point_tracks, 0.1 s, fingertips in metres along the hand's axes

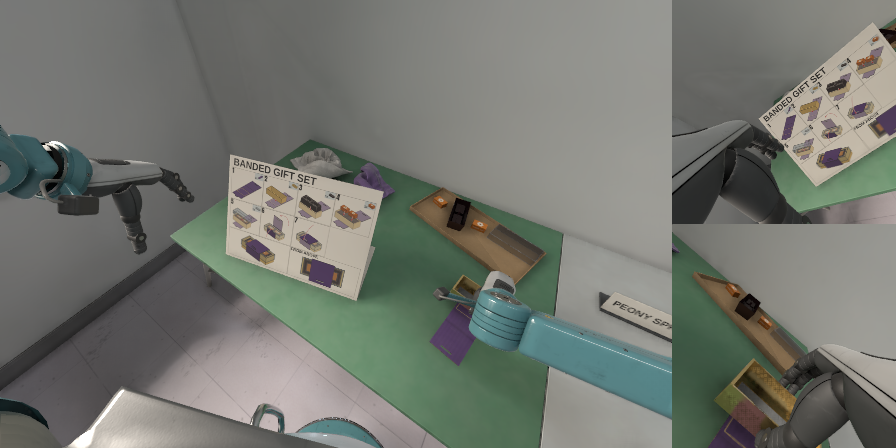R 334 172 584, 14 54 83, 69 -65 31, 52, tips 15 12 125, 21 79 126, 4 79 126. L -287 -8 427, 0 67 74, -22 72 -65, 96, tips 15 12 123, 21 -106 124, 4 -106 125. Base. Camera 600, 0 -67 -74
0: (501.6, 279.4, 0.484)
1: (472.5, 310.2, 0.573)
2: (488.8, 286.8, 0.595)
3 thumb: (0.015, 0.012, 0.125)
4 index: (0.021, 0.079, 0.126)
5 middle: (0.004, 0.079, 0.126)
10: (118.7, 156.1, 0.338)
11: (138.7, 245.0, 0.389)
12: (184.7, 195.4, 0.465)
13 thumb: (0.015, 0.012, 0.123)
14 index: (0.021, -0.106, 0.124)
15 middle: (0.004, -0.106, 0.125)
base: (0.000, 0.000, 0.000)

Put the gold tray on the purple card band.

0: (499.0, 281.4, 0.489)
1: (471.1, 311.6, 0.577)
2: (486.6, 289.1, 0.599)
3 thumb: (0.015, 0.013, 0.124)
4 index: (0.021, 0.079, 0.125)
5 middle: (0.004, 0.079, 0.125)
10: (118.9, 156.0, 0.339)
11: (138.9, 244.8, 0.390)
12: (184.8, 195.3, 0.466)
